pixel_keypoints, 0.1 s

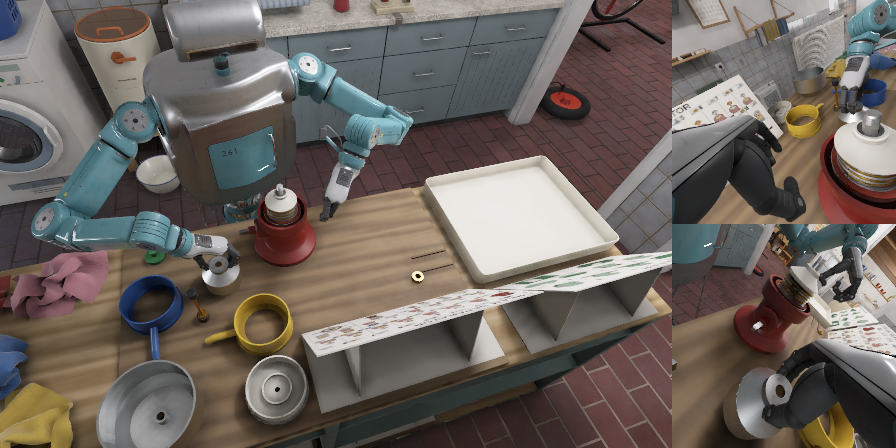R -303 103 995, -4 61 79, 96 -20 21, 42, tips 15 18 124, 24 74 125, 7 75 125. L -35 -38 994, -39 54 75, 9 -79 61, 26, tips 16 -19 106, 16 -76 108, 6 -43 74. Base. Camera 1767, 4 -61 -79

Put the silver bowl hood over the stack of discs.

R372496468373543472392537469t501517497i499492499m500491498 L504434500486465502484489498t500501500i500500500m500500500 B500500500
